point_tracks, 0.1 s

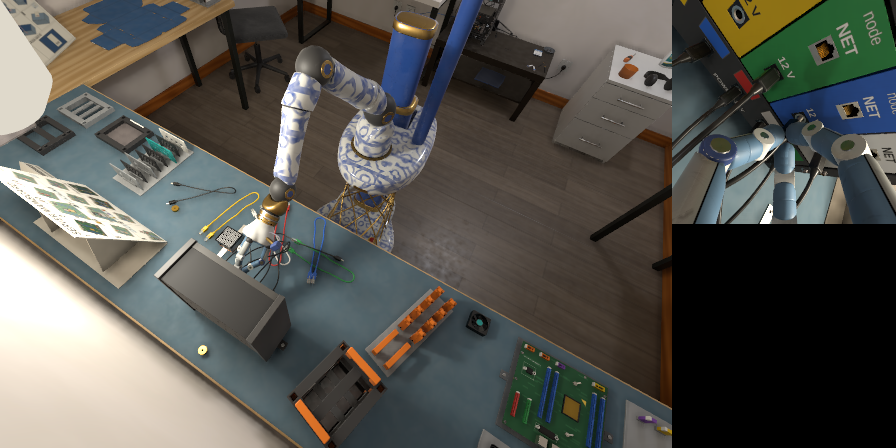R -268 125 879, -48 88 5, -85 -44 -30, 5, tips 0 -8 147, 9 5 147, -10 6 146. Base. Camera 953, 7 -52 -85
0: (260.3, 229.9, 0.872)
1: (244.9, 268.6, 0.882)
2: (236.7, 265.2, 0.875)
3: (0.000, -0.008, 0.147)
4: (0.009, 0.005, 0.147)
5: (-0.010, 0.006, 0.146)
base: (0.000, 0.000, 0.000)

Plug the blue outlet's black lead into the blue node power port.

0: (259.7, 229.5, 0.871)
1: (243.5, 268.0, 0.880)
2: (236.9, 265.2, 0.874)
3: (0.000, -0.002, 0.144)
4: (0.000, 0.000, 0.142)
5: (-0.002, 0.002, 0.143)
